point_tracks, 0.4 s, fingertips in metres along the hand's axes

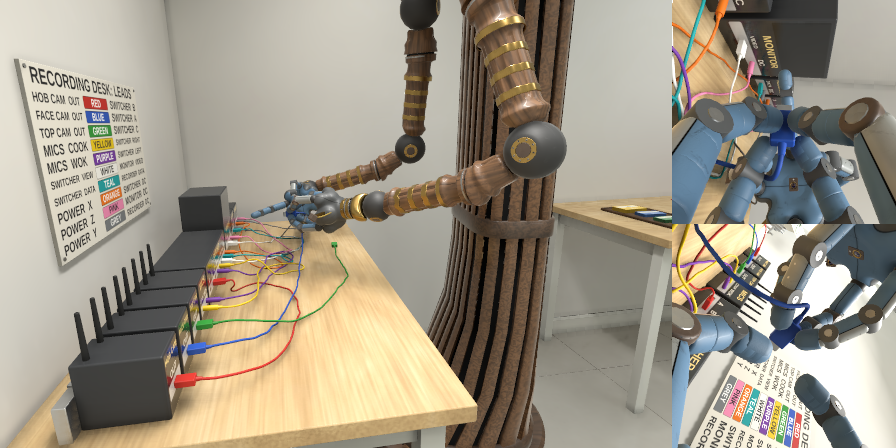R -128 -46 1287, -8 30 -95, -19 -94 -28, 33, tips 0 -26 163, 146 0 158, 0 26 162, -146 0 158. L -125 -34 1220, -84 5 54, -48 -53 -70, 20, tips 0 18 178, 17 2 177, 1 -22 180, -21 1 179. Base. Camera 436, -3 -97 -25
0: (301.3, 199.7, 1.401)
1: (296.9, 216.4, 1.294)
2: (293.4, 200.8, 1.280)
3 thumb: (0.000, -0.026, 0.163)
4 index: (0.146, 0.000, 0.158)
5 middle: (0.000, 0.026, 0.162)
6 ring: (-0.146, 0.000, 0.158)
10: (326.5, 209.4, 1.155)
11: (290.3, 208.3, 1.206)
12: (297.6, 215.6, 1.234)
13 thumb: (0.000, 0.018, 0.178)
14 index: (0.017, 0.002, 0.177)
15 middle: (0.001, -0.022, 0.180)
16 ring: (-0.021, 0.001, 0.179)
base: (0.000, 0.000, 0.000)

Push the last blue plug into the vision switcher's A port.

0: (309.1, 194.9, 1.414)
1: (303.2, 214.9, 1.316)
2: (298.1, 200.3, 1.297)
3 thumb: (0.000, -0.025, 0.163)
5 middle: (0.000, 0.027, 0.162)
6 ring: (-0.145, 0.000, 0.158)
10: (323.3, 211.8, 1.132)
11: (287.9, 214.6, 1.188)
12: (292.3, 219.8, 1.203)
13 thumb: (0.000, 0.017, 0.177)
14 index: (0.015, 0.000, 0.176)
15 middle: (0.000, -0.016, 0.177)
16 ring: (-0.016, 0.000, 0.176)
